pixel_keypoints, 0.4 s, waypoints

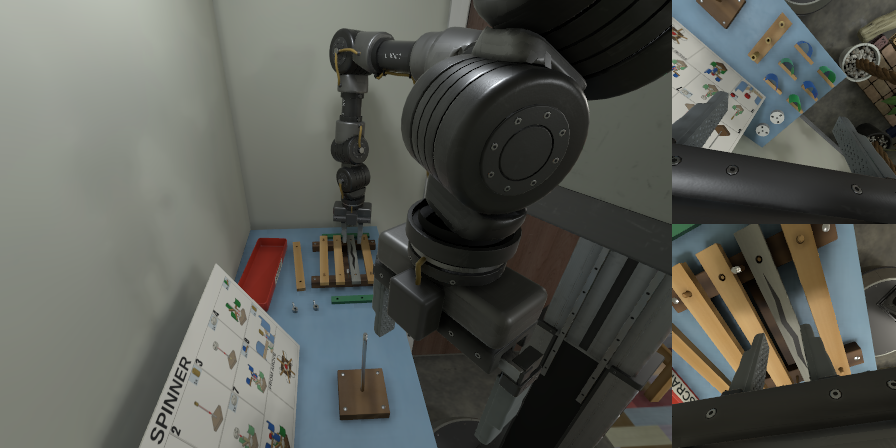R 50 46 1055, 1 85 53, 99 6 -11, 34. L 83 125 297, 1 85 53, 56 43 -71, 110. Base. Camera 687, -1 -85 -53

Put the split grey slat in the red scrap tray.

R517491506507540502525539509 L616548501 B501500500
